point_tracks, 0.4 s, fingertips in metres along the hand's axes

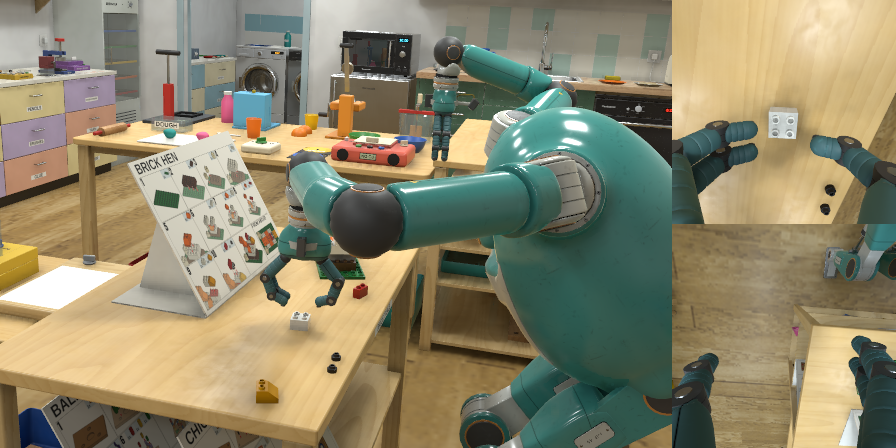R 255 -183 1795, -6 96 27, -13 26 -96, 126, tips 0 -75 146, 12 74 147, -12 74 147. L -59 140 1270, -6 96 28, 99 9 -10, 45, tips 0 32 130, 12 -30 130, -12 -31 131. Base. Camera 1251, 5 -96 -28
0: (443.2, 99.4, 1.763)
1: (438.4, 143.9, 1.865)
2: (438.8, 153.7, 1.726)
3 thumb: (0.000, -0.075, 0.146)
4 index: (0.012, 0.074, 0.147)
5 middle: (-0.012, 0.074, 0.147)
10: (304.0, 238.0, 1.237)
11: (319.4, 305.8, 1.266)
12: (282.4, 301.9, 1.273)
13 thumb: (0.000, 0.032, 0.130)
14 index: (0.012, -0.030, 0.130)
15 middle: (-0.012, -0.031, 0.131)
base: (0.000, 0.000, 0.000)

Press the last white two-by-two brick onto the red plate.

10: (302.2, 252.9, 1.247)
11: (315.6, 319.6, 1.277)
12: (282.6, 316.1, 1.283)
13 thumb: (0.000, 0.028, 0.130)
14 index: (0.012, -0.026, 0.130)
15 middle: (-0.012, -0.027, 0.131)
